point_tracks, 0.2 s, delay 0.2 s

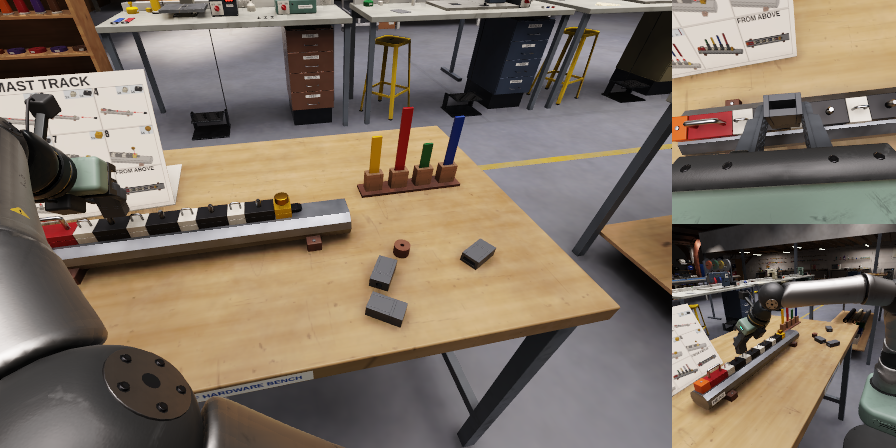R -387 -48 551, -11 13 99, 99 -11 12, 35. Base. Head -10 41. Camera 1330, 0 -76 -66
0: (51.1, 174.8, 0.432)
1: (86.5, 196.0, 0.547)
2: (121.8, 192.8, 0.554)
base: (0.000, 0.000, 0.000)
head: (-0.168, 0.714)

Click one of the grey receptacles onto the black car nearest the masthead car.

0: (40.1, 178.8, 0.437)
1: (78.2, 195.2, 0.552)
2: (107.4, 192.1, 0.559)
